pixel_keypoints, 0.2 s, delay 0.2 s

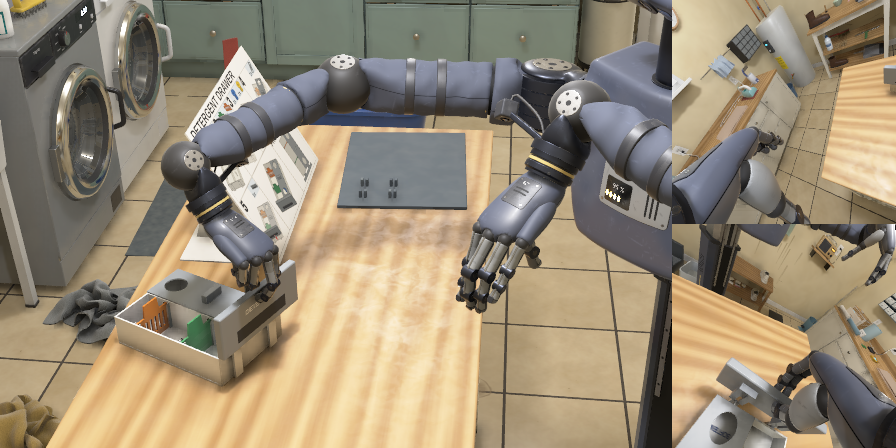R -121 102 1582, 3 86 50, 83 26 -49, 10, tips 15 32 124, 24 57 125, 7 57 125, -10 43 56, -22 42 51. L 202 65 1262, 4 86 51, 79 -34 51, 96, tips 15 12 123, 21 -106 124, 4 -106 125, -13 -107 122, -28 -104 102. Base. Camera 1909, -4 -86 -51

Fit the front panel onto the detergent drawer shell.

R415506501415603500425608503t500510497i499495498m499493497r500500500l500500501 L667450500695552500628604500 B500500500
